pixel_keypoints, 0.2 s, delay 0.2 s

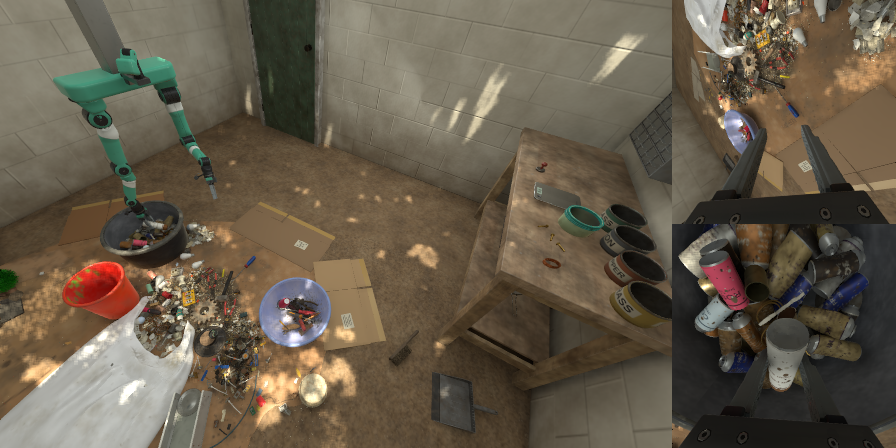R -1333 6 1857, 6 65 75, -15 -74 65, 41. L -841 -186 1775, 18 96 24, -29 -18 94, 50. Base. Camera 1716, 7 -67 -74

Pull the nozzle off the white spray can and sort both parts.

R307483500315507493319492507 L374433500 B500500500
